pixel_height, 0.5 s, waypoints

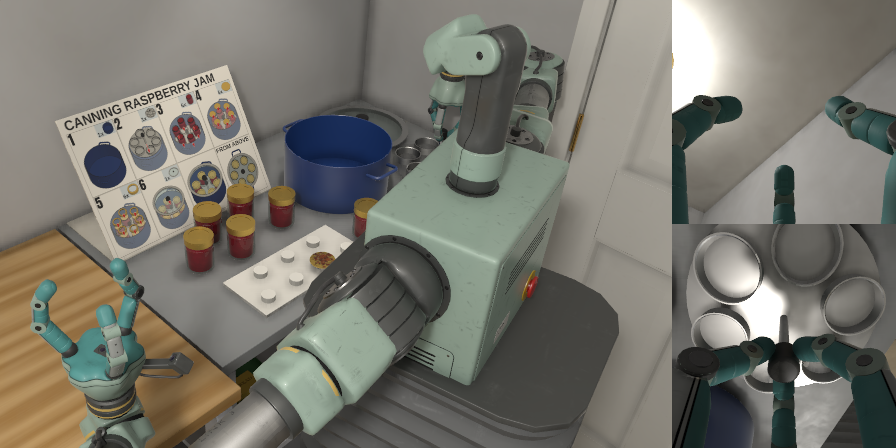R 313 828 1560, 0 100 0, 54 0 -84, 18, tips 0 -16 146, 14 8 146, -16 9 146. L -239 531 589, 0 -100 0, 43 0 90, 72, tips 0 43 147, 38 -22 147, -39 -22 147. Base. Camera 926, 3 58 81, 100 -6 0

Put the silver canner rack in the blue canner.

R446106168500500500485t500520489i477487484m525485484 L090292395500500500501t500499500i499499499m501500500 B500501499
